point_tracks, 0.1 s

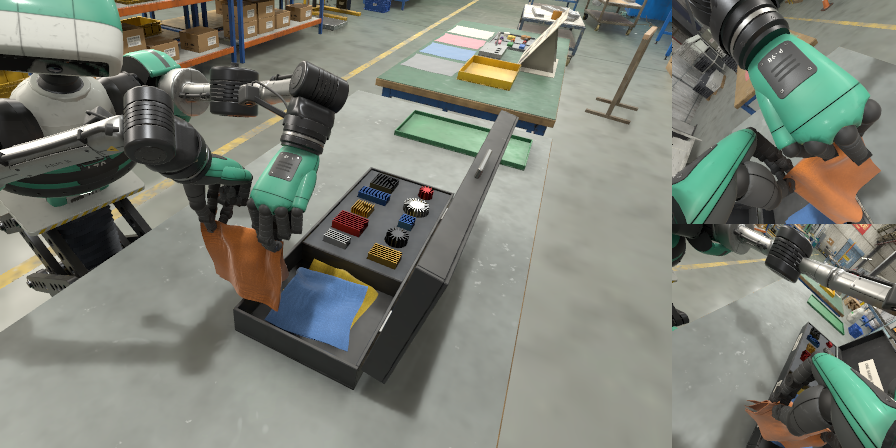R -183 -8 643, -8 79 60, 40 -53 75, 0, tips 14 34 125, 25 47 125, 6 50 126, -10 43 56, -22 42 51. L -92 22 614, -7 79 60, 39 -53 75, 0, tips 14 -37 124, 24 -50 126, 6 -49 125, -10 -43 56, -22 -42 51. Base. Camera 588, 8 -80 -60
0: (206.6, 146.6, 0.571)
1: (210.8, 221.2, 0.636)
2: (218.8, 214.4, 0.651)
3: (0.014, 0.034, 0.125)
4: (0.025, 0.047, 0.125)
5: (0.006, 0.050, 0.126)
6: (-0.010, 0.043, 0.056)
7: (-0.022, 0.042, 0.051)
10: (270.1, 166.2, 0.542)
11: (275.2, 234.6, 0.621)
12: (268.2, 242.4, 0.607)
13: (0.014, -0.037, 0.124)
14: (0.024, -0.050, 0.126)
15: (0.006, -0.049, 0.125)
16: (-0.010, -0.043, 0.056)
17: (-0.022, -0.042, 0.051)
base: (0.000, 0.000, 0.000)

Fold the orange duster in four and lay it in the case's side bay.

0: (206.8, 146.8, 0.571)
1: (210.9, 221.4, 0.636)
2: (218.9, 214.5, 0.651)
3: (0.019, 0.070, 0.107)
4: (0.018, 0.032, 0.118)
5: (0.004, 0.032, 0.115)
6: (-0.010, 0.043, 0.055)
7: (-0.021, 0.042, 0.051)
10: (270.4, 166.5, 0.542)
11: (275.5, 234.8, 0.622)
12: (268.5, 242.5, 0.607)
13: (0.019, -0.072, 0.107)
14: (0.019, -0.033, 0.118)
15: (0.005, -0.033, 0.115)
16: (-0.011, -0.044, 0.055)
base: (0.028, -0.019, -0.017)
